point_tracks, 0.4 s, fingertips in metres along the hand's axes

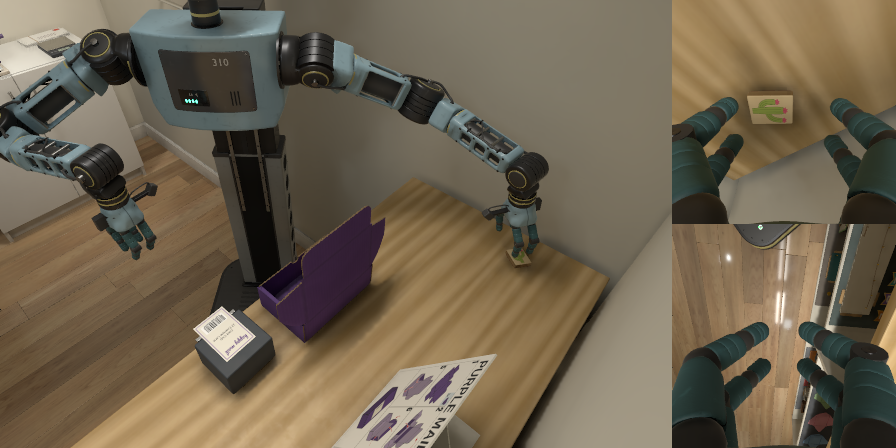R -448 48 953, 0 71 71, 80 43 -43, 23, tips 18 -20 131, 19 20 131, -19 20 131, -19 -20 131. L 457 36 1087, 17 68 71, -15 -69 70, 75, tips 19 46 131, 19 -46 131, -19 -46 131, -19 46 131. Base. Camera 865, 0 -71 -70
0: (116.3, 205.1, 0.868)
1: (130.2, 240.2, 0.962)
2: (141.7, 248.8, 0.944)
3 thumb: (0.018, -0.020, 0.131)
4 index: (0.019, 0.020, 0.131)
5 middle: (-0.019, 0.020, 0.131)
6 ring: (-0.019, -0.020, 0.131)
10: (519.6, 203.4, 1.002)
11: (505.1, 224.0, 1.121)
12: (521.8, 250.6, 1.054)
13 thumb: (0.019, 0.046, 0.131)
14 index: (0.019, -0.046, 0.131)
15 middle: (-0.019, -0.046, 0.131)
16 ring: (-0.019, 0.046, 0.131)
base: (0.000, 0.000, 0.000)

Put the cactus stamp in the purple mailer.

0: (116.8, 204.6, 0.869)
1: (130.6, 239.8, 0.963)
2: (142.1, 248.5, 0.944)
10: (526.8, 211.0, 1.007)
11: (511.6, 232.2, 1.122)
12: (527.0, 255.7, 1.063)
13 thumb: (0.019, 0.042, 0.131)
14 index: (0.019, -0.040, 0.131)
15 middle: (-0.019, -0.040, 0.131)
16 ring: (-0.019, 0.040, 0.131)
